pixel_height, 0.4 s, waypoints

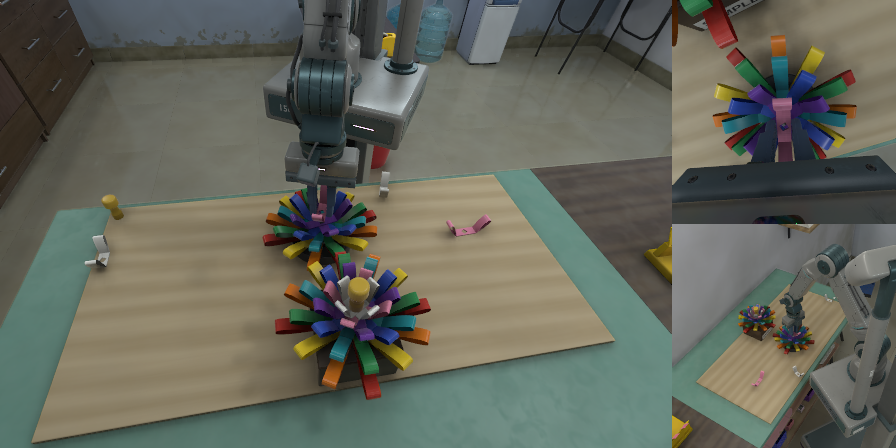R -8 446 446, 0 100 -1, -99 0 11, 18. Base. Camera 545, 3 74 68, 100 -4 0

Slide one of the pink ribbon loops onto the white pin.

R321215079500500500510 B500500500
